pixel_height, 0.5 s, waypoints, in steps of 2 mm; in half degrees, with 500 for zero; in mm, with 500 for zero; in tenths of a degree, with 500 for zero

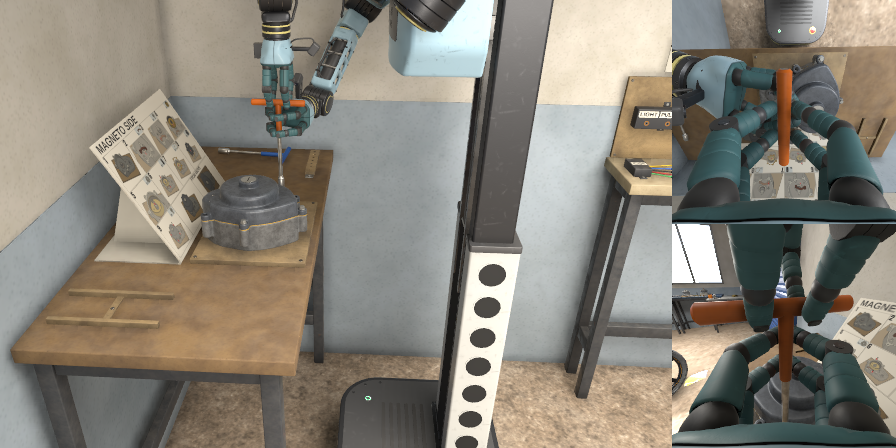R -130 429 1258, -38 -1 -92, -92 -1 38, 0, tips 19 -2 130, 19 8 130, -19 5 130, -19 -5 129. L -123 375 1272, 0 100 -1, -9 -1 -100, 11, tips 19 14 132, 19 -14 131, -19 -14 132, -19 14 131. Base. Camera 1520, 0 47 88, 100 0 0

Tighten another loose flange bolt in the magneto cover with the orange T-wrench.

R276125546500500500501t500513492i500478487m500479488r500520488 L278100572500508500489t500475486i500536476m500537475r500464477 B500500500
